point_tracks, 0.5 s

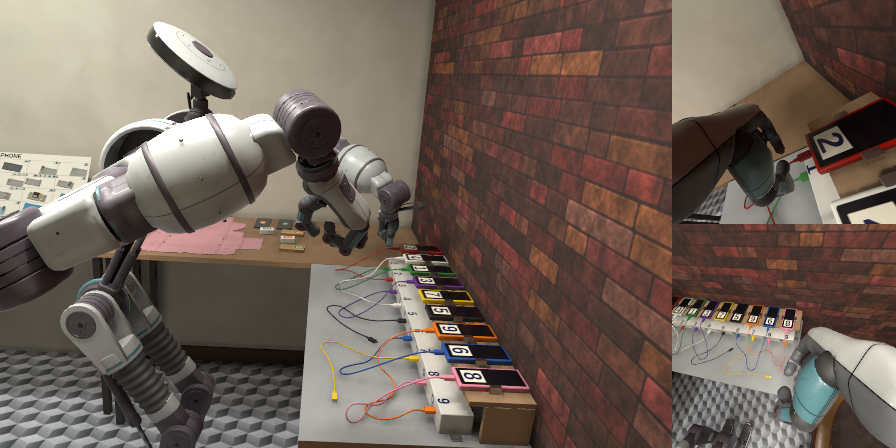R -25 31 922, -40 61 68, 88 47 10, 10, tips 24 37 133, 26 80 135, 9 55 93. L 185 78 1882, -6 95 31, 13 32 -94, 4, tips 24 -41 133, 27 -75 135, 9 -54 93. Base. Camera 707, 6 -96 -28
0: (349.3, 197.1, 0.840)
1: (313.5, 236.3, 0.920)
2: (328.3, 244.1, 0.923)
3: (0.024, 0.037, 0.133)
4: (0.026, 0.080, 0.135)
5: (0.009, 0.055, 0.093)
10: (388.7, 213.0, 1.845)
11: (386.4, 245.5, 1.871)
12: (385.0, 243.1, 1.893)
13: (0.024, -0.041, 0.133)
14: (0.027, -0.075, 0.135)
15: (0.009, -0.054, 0.093)
base: (0.000, 0.000, 0.000)

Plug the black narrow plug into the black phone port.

0: (348.8, 196.9, 0.840)
1: (313.1, 236.1, 0.920)
2: (327.9, 244.0, 0.923)
3: (0.024, 0.036, 0.134)
10: (383.9, 216.3, 1.765)
11: (381.2, 250.1, 1.792)
12: (380.3, 247.6, 1.814)
14: (0.026, -0.075, 0.135)
15: (0.009, -0.055, 0.093)
